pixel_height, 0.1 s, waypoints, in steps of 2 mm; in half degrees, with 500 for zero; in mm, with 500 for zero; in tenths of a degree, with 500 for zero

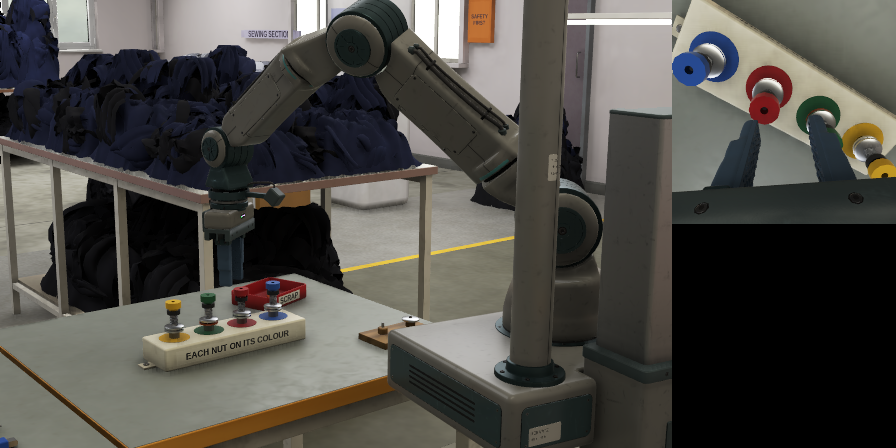R -180 424 1585, 1 100 0, -29 0 -96, 38. Base. Camera 1373, 0 21 98, 100 0 0

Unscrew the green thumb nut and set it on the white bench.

R207279475500500500500
